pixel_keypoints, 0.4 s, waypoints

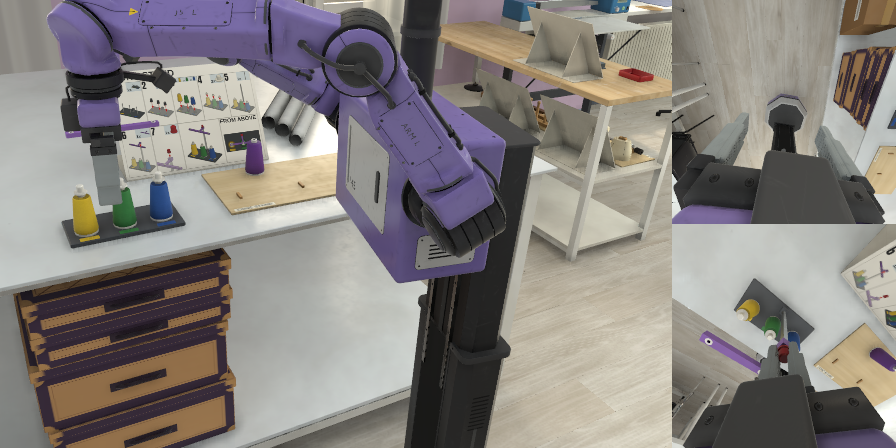R -528 -265 1550, -4 88 48, 20 -46 87, 15. L -314 -61 931, -4 88 48, -31 -46 83, 94. Base. Camera 1689, 4 -88 -48

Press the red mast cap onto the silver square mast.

R264248500265331495275321504 L262307500 B500500500
